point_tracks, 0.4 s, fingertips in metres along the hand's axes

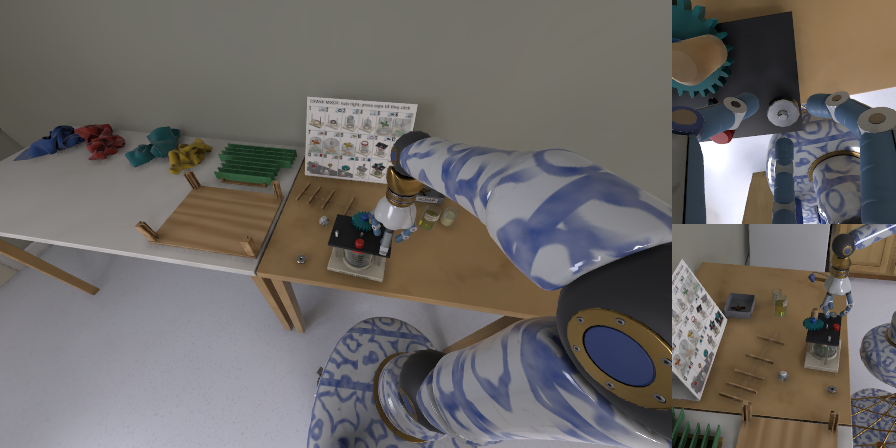R 131 40 575, 0 63 78, 62 61 -49, 45, tips 0 -32 147, 26 15 146, -25 15 146. Base. Camera 624, 0 -63 -77
0: (395.9, 206.5, 0.482)
1: (376.8, 230.7, 0.591)
2: (395.5, 247.1, 0.559)
3 thumb: (0.000, -0.032, 0.147)
4 index: (0.026, 0.015, 0.146)
5 middle: (-0.025, 0.015, 0.146)
base: (0.000, 0.000, 0.000)

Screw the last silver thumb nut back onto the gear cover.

0: (365.3, 196.5, 0.470)
1: (348.2, 226.9, 0.572)
2: (372.2, 235.6, 0.554)
3 thumb: (0.000, -0.031, 0.147)
5 middle: (-0.026, 0.015, 0.146)
